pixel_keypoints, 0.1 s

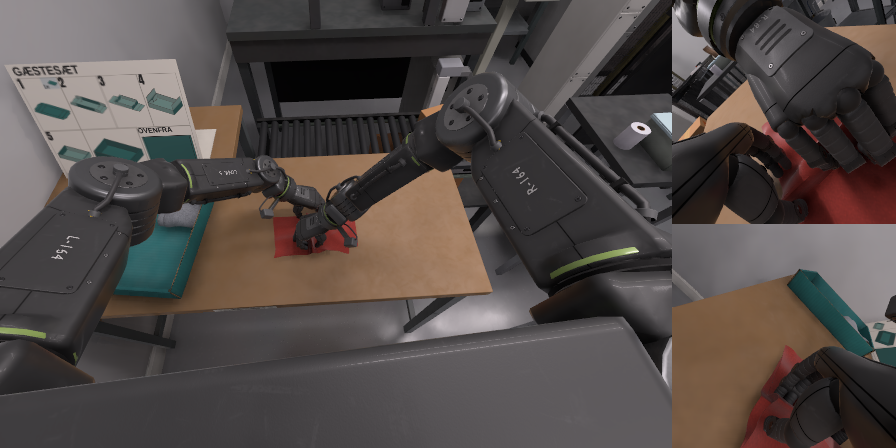R -65 55 726, -2 50 87, -100 7 -6, 18, tips 13 24 104, 17 54 105, 4 54 105, -11 52 103, -24 53 93. L -70 -19 769, 1 50 87, -100 8 -3, 32, tips 13 -17 104, 17 -62 105, 3 -61 105, -11 -58 102, -23 -60 92. Base. Head -7 60. Camera 1471, 0 -50 -87

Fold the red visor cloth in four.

R471494496486528497463531496t500488501i500514500m500513500r500513500l501514499 L470448497463488497484486497t500505500i500496500m500496500r500492500l500492500 B500500500
